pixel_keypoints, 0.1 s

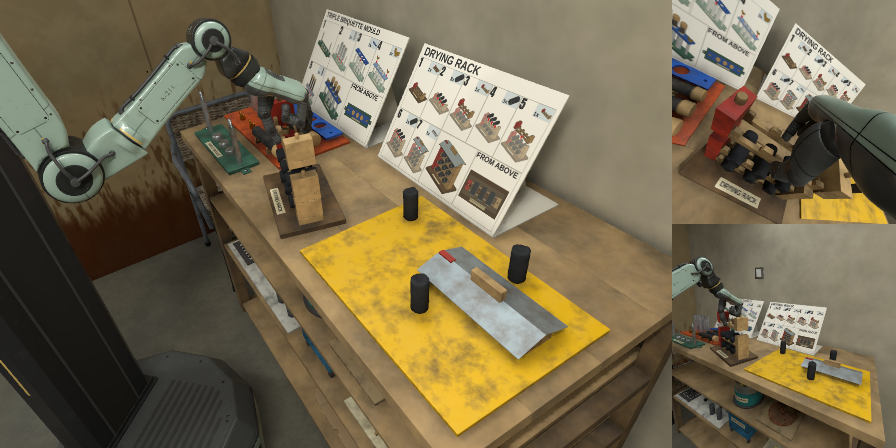R -99 -197 1059, 9 79 61, 96 -23 15, 25, tips 20 26 148, 19 87 150, 8 54 76, -14 52 67. Base. Camera 656, -9 -79 -61

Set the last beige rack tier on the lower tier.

R445290503448370504461366502t502522495i503479495m500499500r500500500 B500500500
